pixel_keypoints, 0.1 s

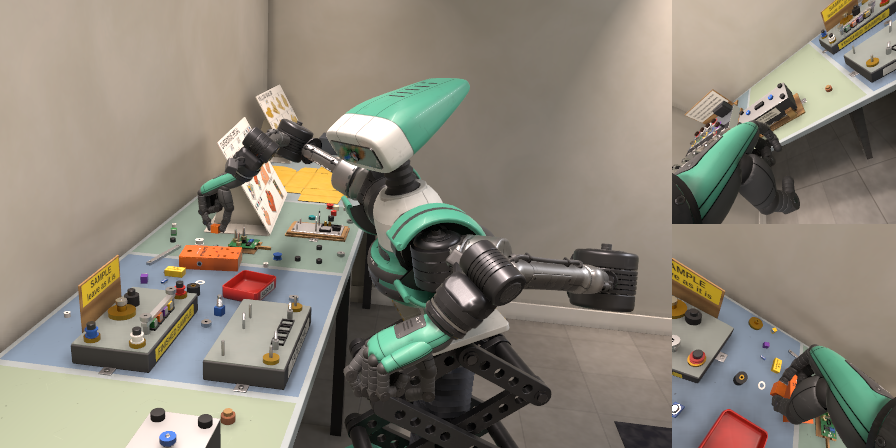R -273 4 1503, -4 94 33, -95 -14 29, 7, tips 15 30 124, 16 60 125, 6 45 63, -10 43 56, -22 42 51. L 70 232 862, -6 95 32, 100 5 4, 23, tips 16 -20 107, 17 -73 108, 6 -43 74, -10 -40 66, -22 -39 60. Base. Camera 663, 5 -94 -33

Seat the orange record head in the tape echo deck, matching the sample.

R385426479390503482381503478t502514496i502488496m500499500r500500500l500500500 L560641500567765500538763500t499500500i500500500m500500500r500500500l500500500 B500500500
